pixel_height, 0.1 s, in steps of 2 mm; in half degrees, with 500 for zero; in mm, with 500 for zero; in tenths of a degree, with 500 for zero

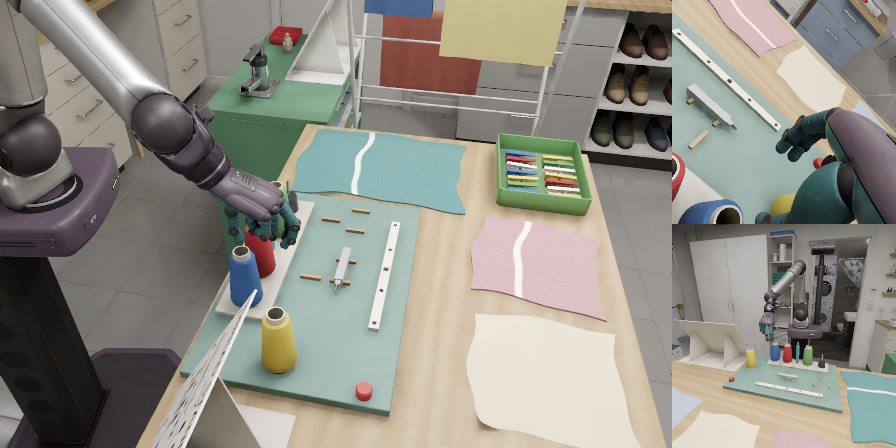R -113 564 674, 0 100 1, 100 0 -4, 58, tips 15 10 124, 24 83 125, 7 83 126, -10 41 64, -22 40 58. Base. Camera 1637, 1 62 78, 100 -1 0

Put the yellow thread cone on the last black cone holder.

R268268533500500500501t500500500i500500500m500501500r500500501l500500500 B500500500
